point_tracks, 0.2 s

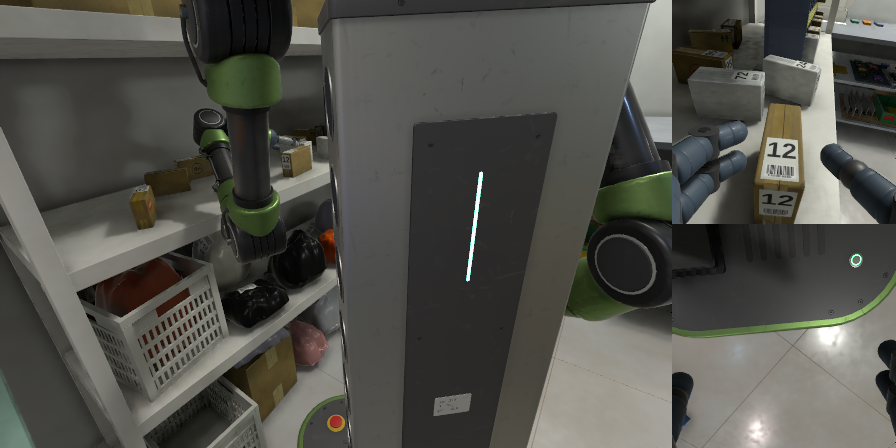R 353 375 742, 6 91 41, -11 -41 91, 126, tips 0 -75 146, 12 74 147, -12 74 147. L -152 -238 1005, 46 -6 88, 88 15 -45, 52, tips 0 35 145, 12 -34 147, -12 -34 147. Base. Camera 1114, -6 -91 -41
0: (503.5, 352.6, 0.693)
1: (515.1, 425.0, 0.676)
2: (478.8, 367.1, 0.809)
3: (0.000, -0.075, 0.146)
4: (0.012, 0.074, 0.147)
5: (-0.012, 0.074, 0.147)
10: (257.0, 136.2, 0.898)
11: (293.8, 143.6, 0.988)
12: (274.3, 142.6, 1.021)
13: (0.000, 0.035, 0.145)
14: (0.012, -0.034, 0.147)
15: (-0.012, -0.034, 0.147)
base: (0.000, 0.000, 0.000)

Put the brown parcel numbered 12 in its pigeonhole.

0: (503.5, 352.6, 0.693)
1: (515.0, 425.0, 0.676)
2: (478.8, 367.1, 0.809)
10: (258.8, 140.9, 0.909)
11: (295.4, 147.8, 0.998)
12: (276.0, 146.6, 1.031)
13: (0.000, 0.034, 0.145)
